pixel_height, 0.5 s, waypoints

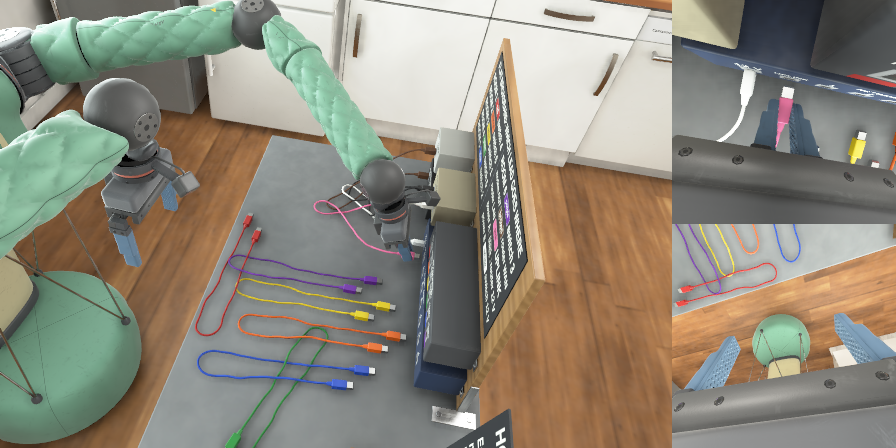R -233 594 533, 0 100 0, -23 0 -97, 110. L 227 850 736, 40 92 -6, -17 1 -99, 14. Camera 902, 6 72 69, 100 -8 0

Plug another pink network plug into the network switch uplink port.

R152229308500500500500 L408251052500500500486
